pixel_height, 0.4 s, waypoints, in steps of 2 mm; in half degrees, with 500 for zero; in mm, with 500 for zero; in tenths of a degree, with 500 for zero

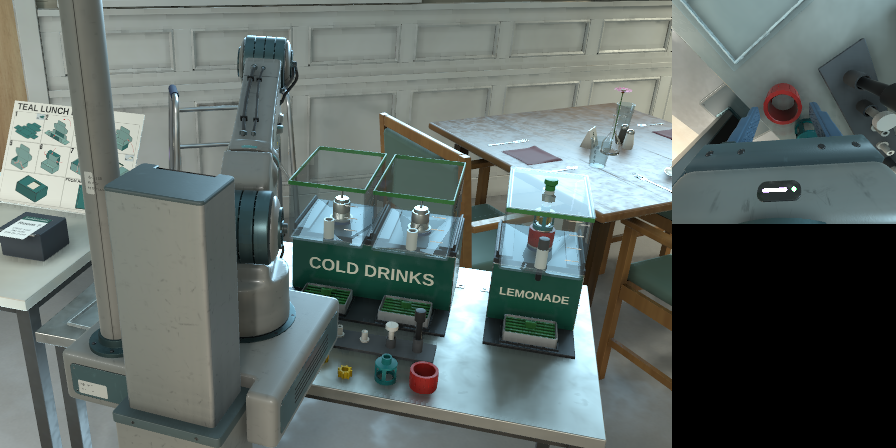R -138 862 1295, -1 100 0, 71 1 70, 72. Base. Camera 1620, 1 42 91, 100 -3 0

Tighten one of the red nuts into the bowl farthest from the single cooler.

R259339370 B500500500
